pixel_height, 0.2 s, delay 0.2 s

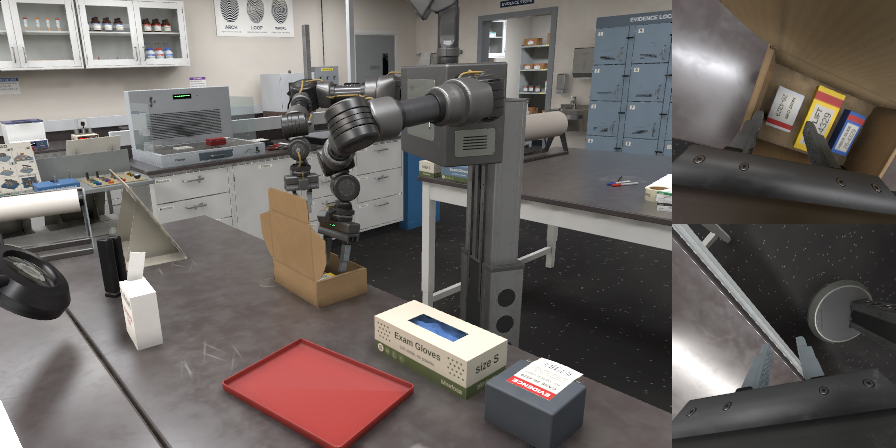R -130 450 1747, 0 100 0, 97 0 26, 34. L -24 495 1327, -18 97 -14, -69 -2 73, 56. Base. Camera 582, -1 28 96, 100 4 0

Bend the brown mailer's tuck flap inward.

R302209132 L334258100506466498478
